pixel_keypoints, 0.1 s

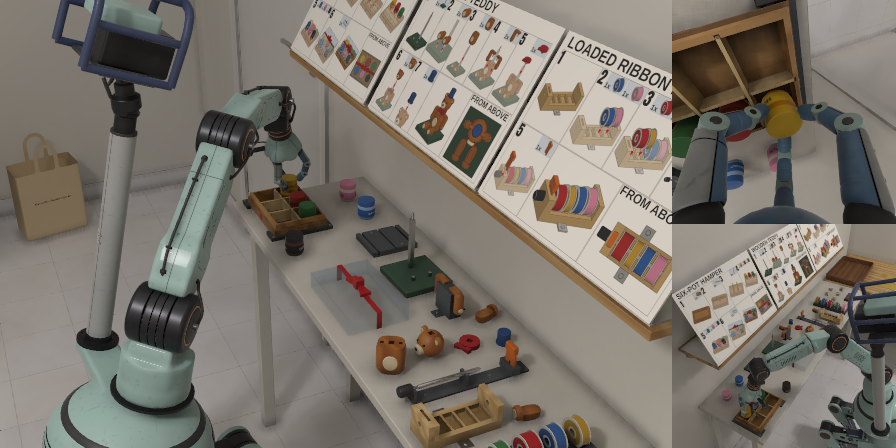R -122 -118 2258, 10 70 71, 33 -70 64, 37, tips 0 -27 146, 23 13 146, -22 14 146. Base. Camera 1065, 0 -87 -48

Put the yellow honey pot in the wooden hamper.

R445386503449447505455430501t500513495i484492493m517491492
